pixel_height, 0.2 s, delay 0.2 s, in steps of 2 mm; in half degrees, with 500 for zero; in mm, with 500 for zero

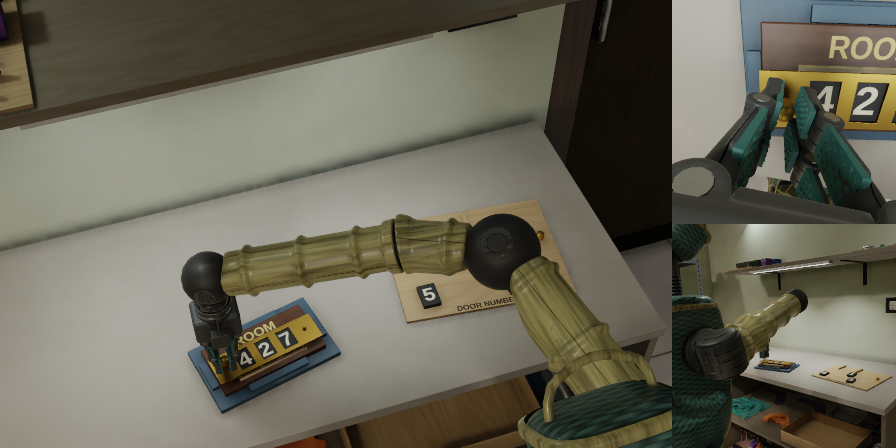R -252 1574 1041, 0 100 0, 97 0 25, 13. Camera 2471, -2 76 65, 100 3 0

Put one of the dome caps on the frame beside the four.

R223357446500500500488
